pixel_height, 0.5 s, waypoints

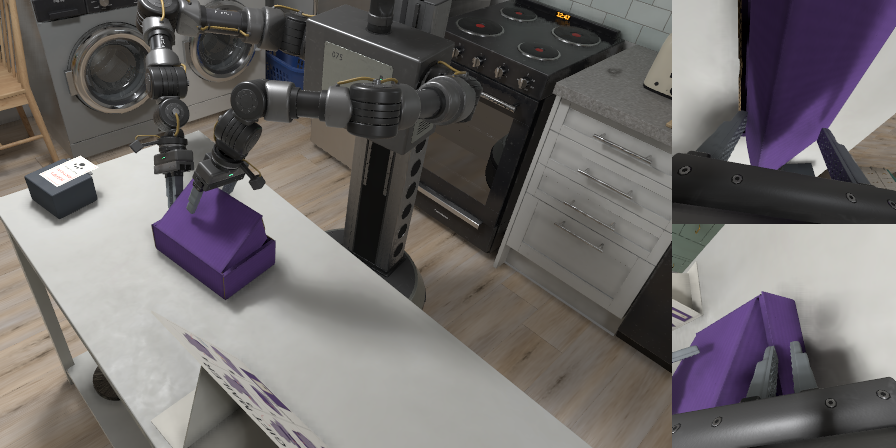R -315 838 1025, 11 75 -65, -65 55 52, 17. L -226 789 980, -36 93 4, -61 -20 -76, 85. Camera 918, 5 65 76, 100 -8 0

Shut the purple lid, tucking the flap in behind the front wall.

R175204075501500500499 L210208104499500500499
